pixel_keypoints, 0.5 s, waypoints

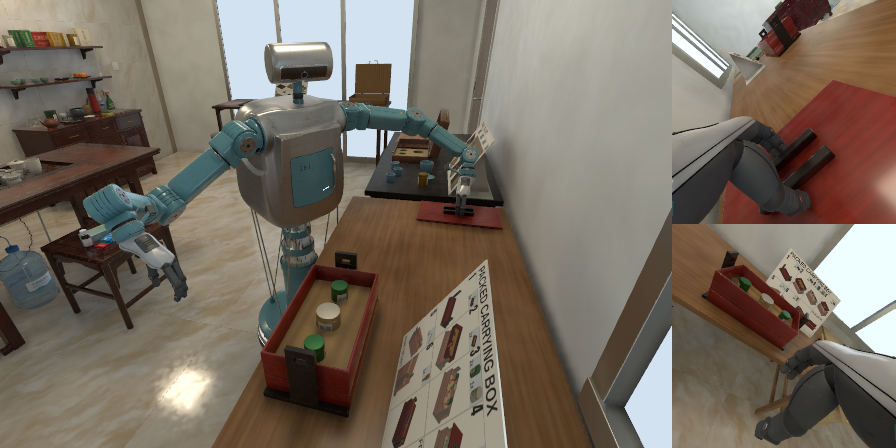R -387 147 793, 2 88 47, 86 22 -45, 73, tips 15 3 124, 21 90 126, 4 91 125. L 513 -60 1437, 3 88 47, 30 -45 84, 60, tips 15 -8 124, 21 -83 125, 4 -83 125. Base. Camera 664, -3 -88 -47

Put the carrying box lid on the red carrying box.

R319527500321585498345602502t500500500i500500500m500500500 L625437500621472496621482504t500492500i500502500m500503500 B500500500
